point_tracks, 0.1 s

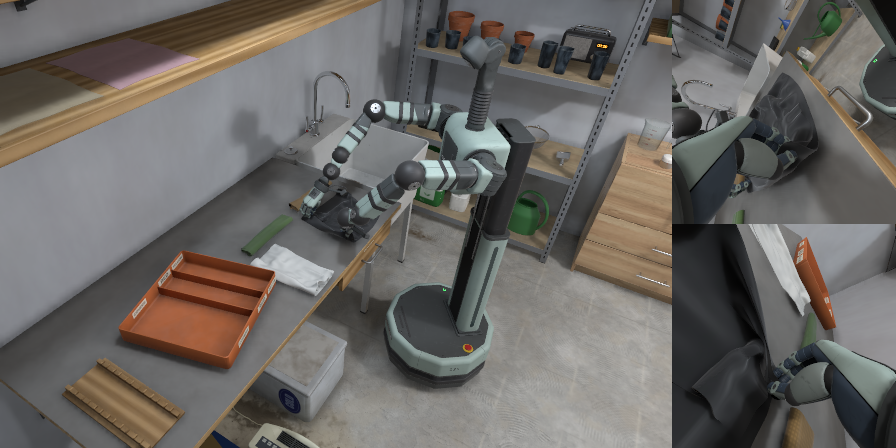R -107 -38 1921, -22 69 69, -62 44 -65, 5, tips 13 31 105, 18 48 105, 3 48 105, -10 47 102. L 42 43 1796, -20 69 70, -28 64 -71, 0, tips 15 -40 101, 18 -50 106, 4 -46 104, -10 -42 102. Base. Camera 2039, 3 -78 -62
0: (314.4, 192.1, 1.839)
1: (310.8, 212.5, 1.929)
2: (306.8, 215.0, 1.913)
3: (0.013, 0.031, 0.105)
4: (0.018, 0.048, 0.105)
5: (0.003, 0.048, 0.105)
6: (-0.010, 0.047, 0.102)
10: (353.0, 212.1, 1.713)
11: (345.3, 235.9, 1.789)
12: (346.7, 232.5, 1.804)
13: (0.015, -0.040, 0.101)
14: (0.018, -0.050, 0.106)
15: (0.004, -0.046, 0.104)
16: (-0.010, -0.042, 0.102)
base: (0.000, 0.000, 0.000)

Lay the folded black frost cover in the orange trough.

0: (314.5, 191.8, 1.838)
1: (311.3, 211.9, 1.930)
2: (306.5, 215.0, 1.911)
3: (0.013, 0.028, 0.104)
4: (0.018, 0.051, 0.105)
5: (0.003, 0.050, 0.105)
6: (-0.010, 0.051, 0.102)
10: (353.0, 212.1, 1.713)
11: (345.3, 235.9, 1.789)
12: (346.6, 232.5, 1.804)
13: (0.017, -0.064, 0.086)
14: (0.016, -0.027, 0.095)
15: (0.004, -0.038, 0.099)
